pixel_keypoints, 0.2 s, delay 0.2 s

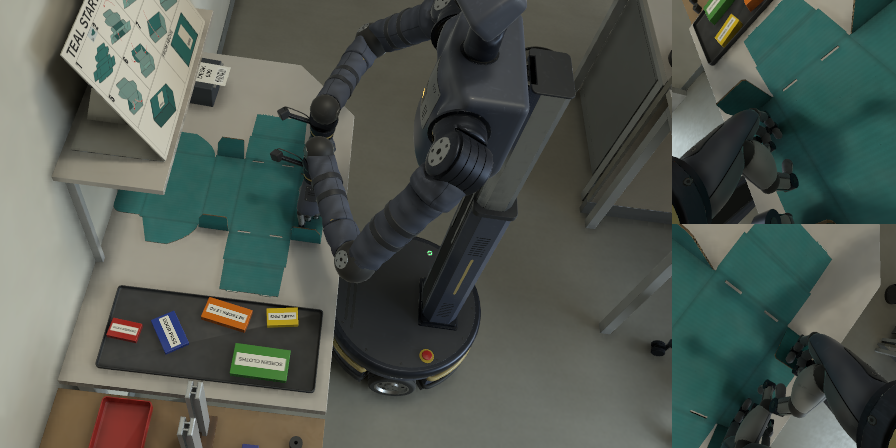R -69 -125 1838, -14 95 26, 1 -26 96, 22, tips 17 21 106, 17 72 108, 6 43 75, -10 40 66, -21 39 59. L -82 -42 1839, -6 18 98, 13 -97 19, 22, tips 17 -21 106, 16 -73 108, 6 -43 74, -10 -40 66, -22 -40 59. Base. Camera 1531, 10 -54 -83

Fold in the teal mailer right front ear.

R480338478474408479476402483t500500500i500500499m500500499r500500500l499500499 L468458467471451469467478472t500501500i500500499m500500500r500500500l500500500 B500500500
